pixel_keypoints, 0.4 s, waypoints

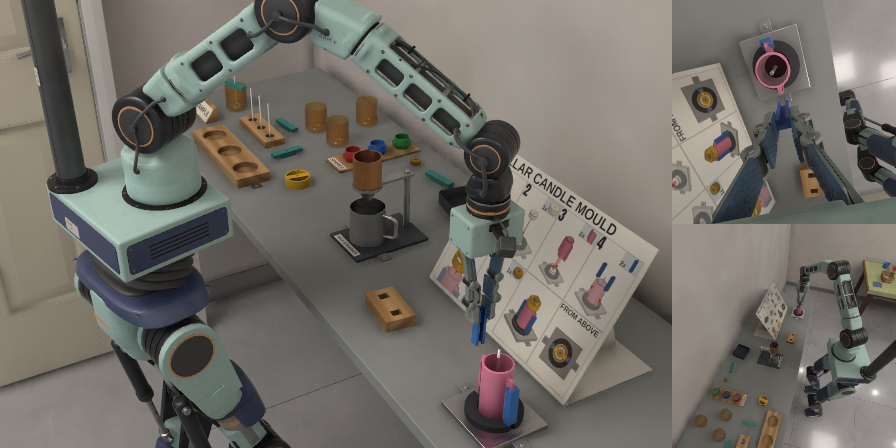R 227 131 1465, 2 85 53, -89 26 -37, 16. Base. Camera 1078, -2 -85 -53

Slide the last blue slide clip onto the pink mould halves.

R652534494655625493641634495 B500500500
